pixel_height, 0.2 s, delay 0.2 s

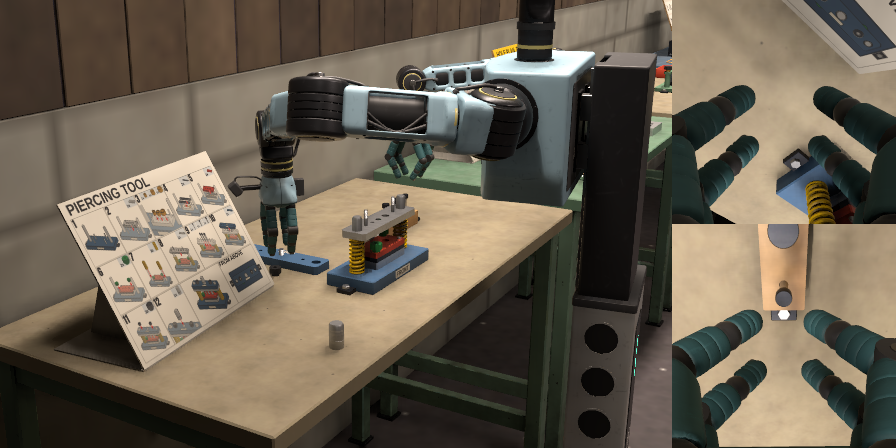R 172 536 2115, 0 100 0, -85 0 53, 24, tips 19 -20 131, 19 20 131, -19 20 131, -19 -20 131. L -112 545 1613, 0 100 -1, -22 1 97, 34, tips 18 25 131, 19 -25 131, -19 -25 131, -19 25 131. Base. Camera 665, 0 30 95, 100 1 0

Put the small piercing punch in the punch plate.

R408183100500500500501t500500500i500500500m500500500r500499500 L278242120i500500500m500499500r500500500 B500500500
